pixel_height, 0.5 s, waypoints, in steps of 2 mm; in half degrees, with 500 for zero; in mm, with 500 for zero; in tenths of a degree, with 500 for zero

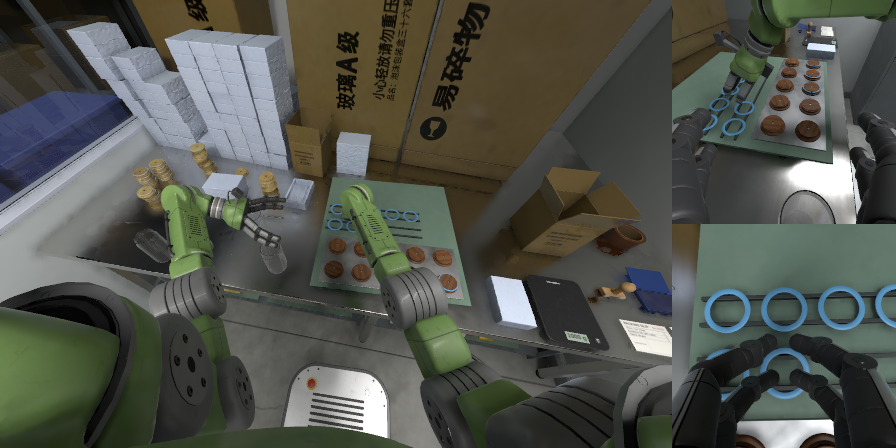R 76 677 569, 7 86 50, 99 0 -13, 10, tips 19 -13 147, 18 13 146, -18 13 146, -18 -12 146. L -176 532 422, 91 40 4, 4 0 -100, 126, tips 19 73 146, 18 -73 147, -18 -73 147, -18 73 147. Base. Camera 1510, 0 79 61, 100 0 0

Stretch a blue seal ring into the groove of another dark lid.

R353220398500500500501t500500500i500500500m500500500r500500500 L277220489t500500500i500500500m500500500r500500500 B500500500
